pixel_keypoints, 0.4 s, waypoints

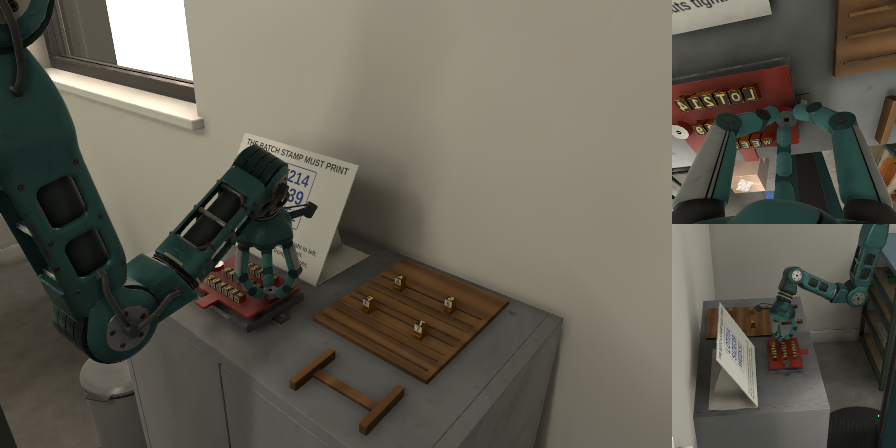R -115 108 868, 0 90 44, 14 43 -89, 21, tips 0 -16 152, 19 11 153, -16 9 152. Base. Camera 1426, 0 -90 -43

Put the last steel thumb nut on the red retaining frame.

R428501502432589495433601510t500506497i490498497m507498497 B500500500
